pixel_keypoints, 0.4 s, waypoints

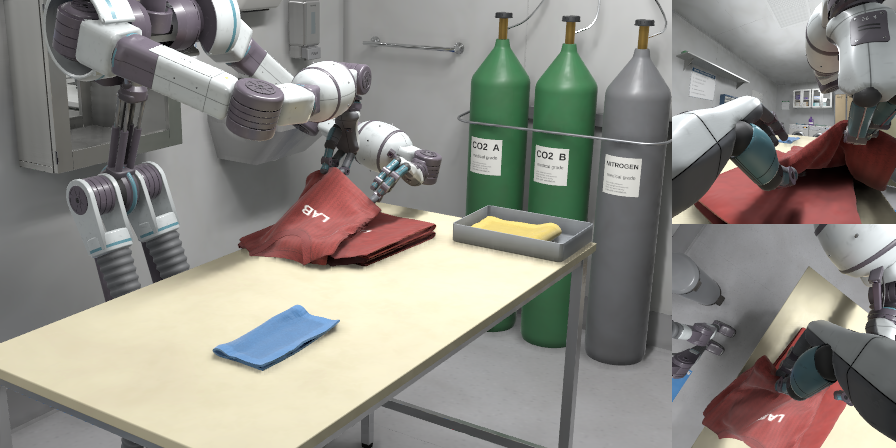R -22 -141 2536, -42 83 -36, 40 53 75, 0, tips 21 44 154, 28 64 155, 6 65 155. L 106 -81 2513, -66 64 -39, -13 42 90, 52, tips 22 -22 153, 30 -94 155, 6 -94 154. Base. Camera 764, 0 -96 -29

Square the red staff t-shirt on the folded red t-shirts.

R510366500490417501491422499t503520493i500485494m500493497 L557429493525481494529460491t500500500i500500500m500500500
